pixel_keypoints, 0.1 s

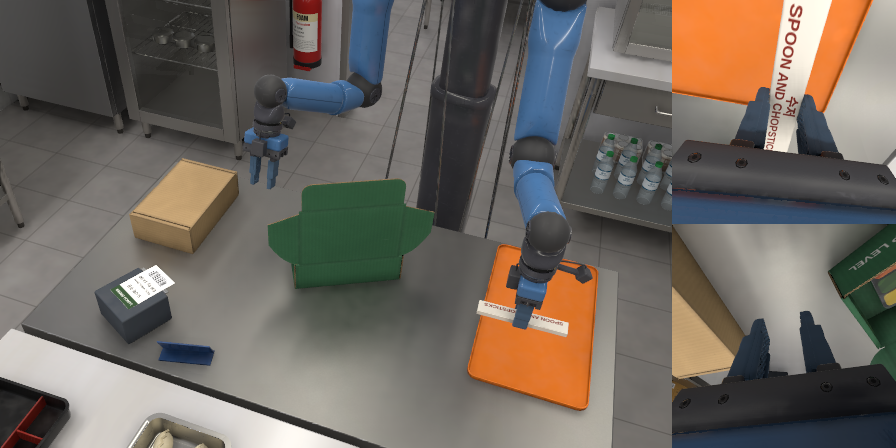R -178 -106 1575, -13 88 45, 92 27 -28, 34. L 376 185 1305, -3 76 65, -32 61 -73, 31. Base. Camera 1111, 3 -75 -66

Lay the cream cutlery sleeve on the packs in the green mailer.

R430365500417430500436438500 L681544530668618531670595527 B500500500
